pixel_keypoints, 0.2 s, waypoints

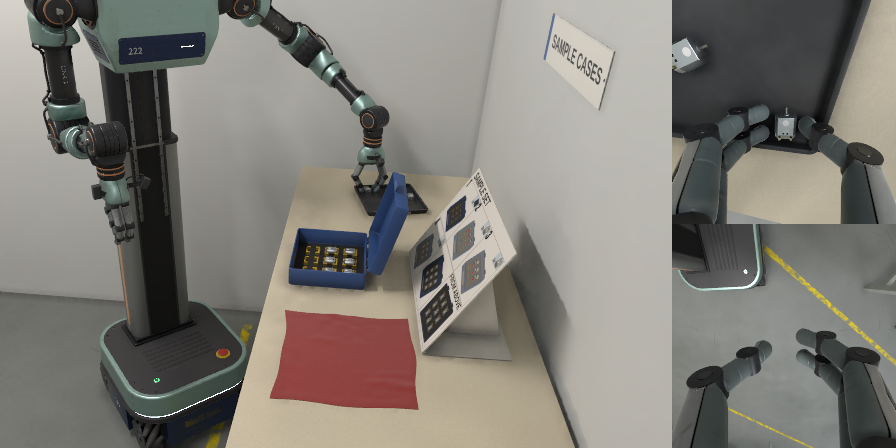R -507 22 1418, -5 88 48, 61 41 -68, 23, tips 0 -21 145, 12 20 147, -12 20 147. L 106 -119 1973, -6 88 47, -95 10 -30, 28, tips 0 23 146, 12 -23 146, -12 -22 146. Base. Camera 845, 5 -88 -47

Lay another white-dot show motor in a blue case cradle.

R278443500280506502288519498t500500500i500500500m500500500 L534393500525445501537443499t500494499i500504500m500505500 B500500500
